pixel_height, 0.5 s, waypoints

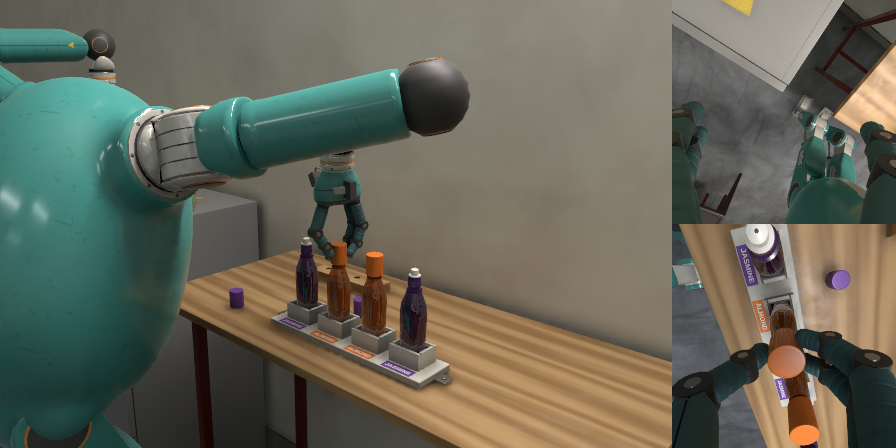R 2 331 1052, 1 100 4, 80 -3 60, 19, tips 0 -19 145, 12 17 146, -12 18 146. L -536 206 1443, -1 100 -1, 97 1 -25, 126, tips 0 75 145, 12 -74 147, -12 -74 147. Base. Camera 501, 0 26 97, 100 0 0

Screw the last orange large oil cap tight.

R337249168501619499485t500514494i500487496m500489496 L107148296501501500500 B500500500
